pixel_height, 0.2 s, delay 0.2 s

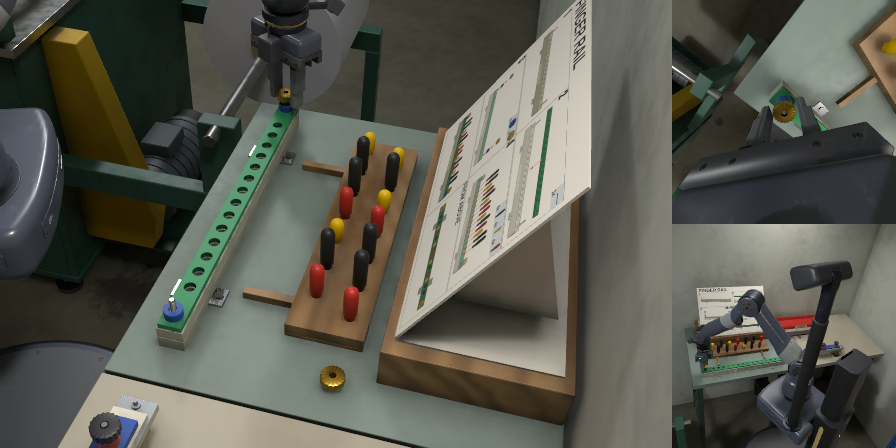R -52 674 1048, 1 100 0, 72 -1 -69, 36. Base. Camera 745, 3 67 74, 100 -4 0

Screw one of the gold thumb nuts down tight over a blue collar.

R285093071500401500500 B500500500
